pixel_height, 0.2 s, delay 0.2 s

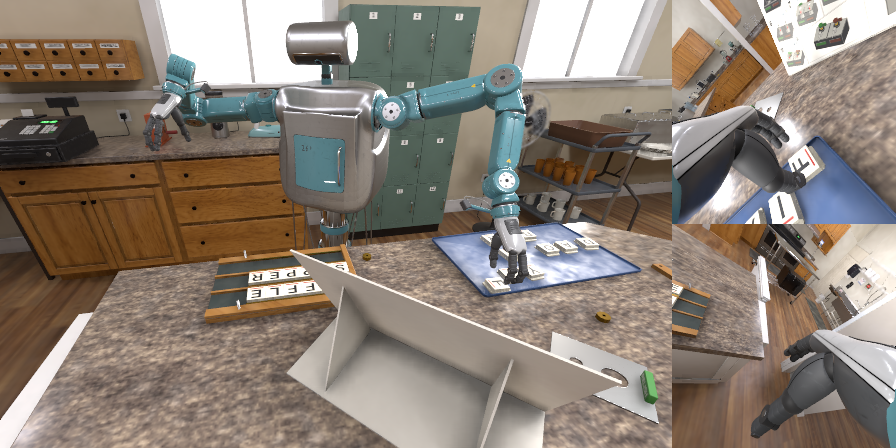R -498 228 942, 0 100 0, -42 0 -91, 96, tips 15 -12 123, 21 106 124, 4 106 125. L 419 484 633, 0 100 -2, -14 2 99, 52, tips 15 -13 124, 22 -80 125, 4 -80 125. Base. Camera 542, 0 48 88, 100 1 0

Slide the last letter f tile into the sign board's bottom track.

R171141314 L499274046500500500501t500500500i500500500m500501500 B500500500
